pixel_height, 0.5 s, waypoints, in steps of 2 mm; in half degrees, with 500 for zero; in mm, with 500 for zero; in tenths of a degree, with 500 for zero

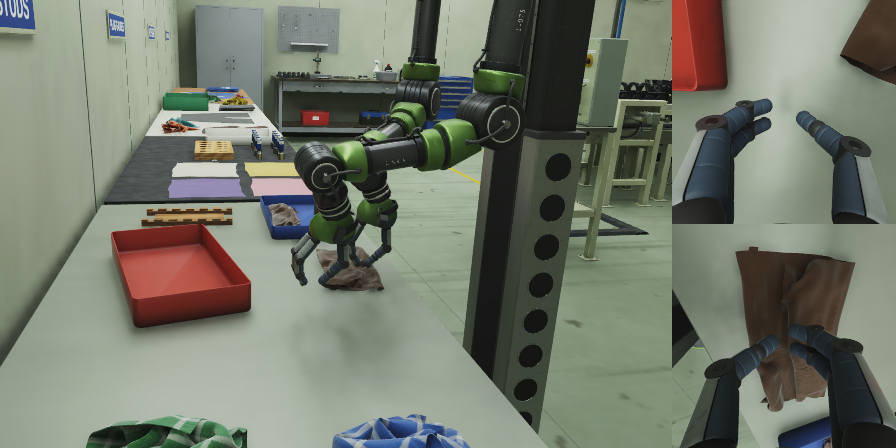R 78 456 1255, -23 97 -4, -96 -24 -18, 10, tips 0 -14 145, 12 13 146, -12 13 146. L -28 429 1074, -31 94 14, 90 24 36, 27, tips 0 22 146, 12 -21 146, -12 -21 146. Base. Camera 1316, 1 29 96, 100 -4 0

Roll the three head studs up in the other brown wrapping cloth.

R368263426503497486504t500498501i500502501m500502501 L313275444500500500501t500500500i500499500m500499500 B500500500
